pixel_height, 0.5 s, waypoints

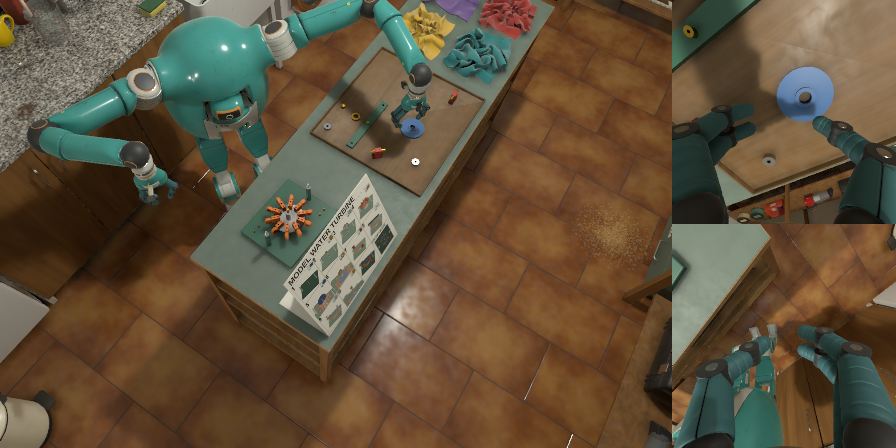R -507 1345 711, 1 100 -1, -96 1 -27, 30, tips 0 -24 146, 12 23 147, -12 23 147. L 299 1438 1085, -1 100 0, 93 1 37, 61, tips 0 39 138, 12 -39 140, -12 -39 140. Base. Camera 1520, 2 91 42, 100 -2 0

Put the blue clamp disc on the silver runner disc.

R161196176499500501501t500500500i500500500m500500500 L414118068500506499501t500500500i500500500m500500500 B500500500
